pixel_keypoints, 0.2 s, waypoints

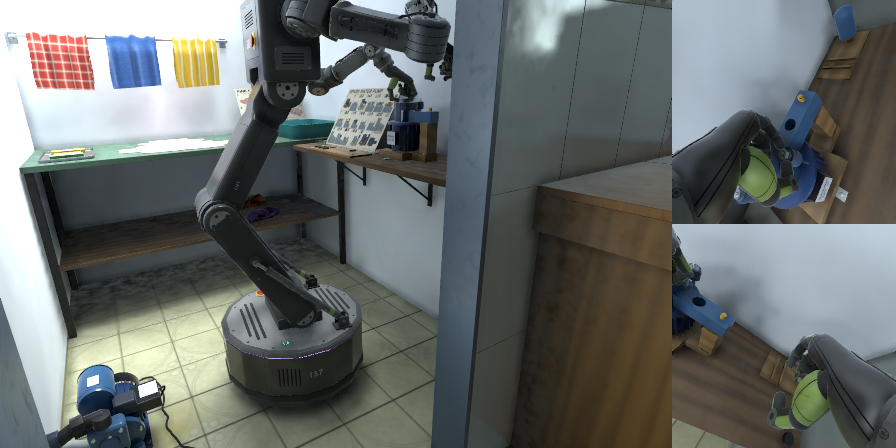R 322 -440 1258, 4 95 32, 87 -19 46, 23, tips 17 21 106, 17 73 107, 6 44 74, -10 40 66, -21 39 60. L 247 -450 1512, 2 95 32, -100 0 9, 8, tips 18 -30 106, 18 -63 107, 6 -44 65, -10 -41 58, -22 -41 53. Base. Camera 1027, -3 -95 -32

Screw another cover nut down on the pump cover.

R604225500596288498608288502t500500500i500501500m500500500r500500500l500500500 L565268500563319497566319503t499495500i500505500m500500508r500501508l501502507 B500500500
